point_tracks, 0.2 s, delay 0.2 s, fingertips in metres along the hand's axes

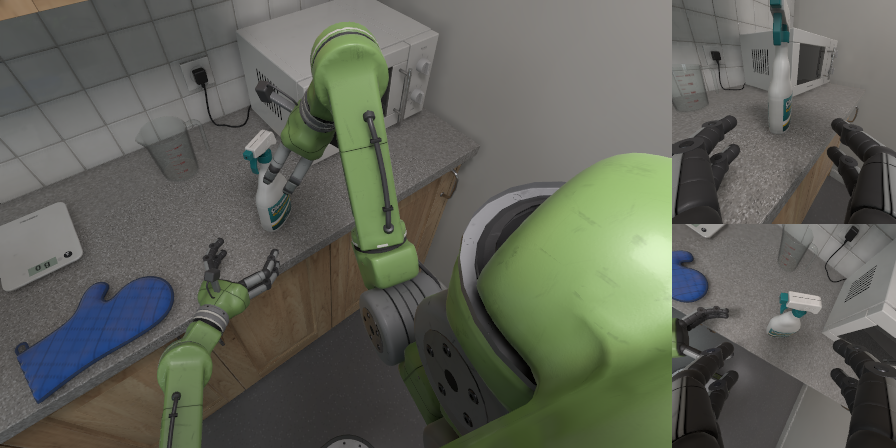R -73 -124 625, -35 18 92, 37 -87 31, 111, tips 19 -64 147, 18 63 147, -18 64 146, -18 -64 146. L -188 65 759, 22 -66 72, 97 18 -14, 105, tips 18 60 147, 18 -61 147, -18 -61 147, -18 61 146. Camera 744, 0 -61 -80
0: (312.7, 121.6, 0.514)
1: (277.1, 183.5, 0.604)
2: (307.7, 122.5, 0.645)
3 thumb: (0.019, -0.064, 0.147)
4 index: (0.018, 0.063, 0.147)
5 middle: (-0.018, 0.064, 0.146)
6 ring: (-0.018, -0.064, 0.146)
10: (220.9, 299.7, 0.673)
11: (274.4, 259.4, 0.751)
12: (218.9, 248.2, 0.768)
13 thumb: (0.018, 0.060, 0.147)
14 index: (0.018, -0.061, 0.147)
15 middle: (-0.018, -0.061, 0.147)
16 ring: (-0.018, 0.061, 0.146)

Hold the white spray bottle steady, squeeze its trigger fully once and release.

done
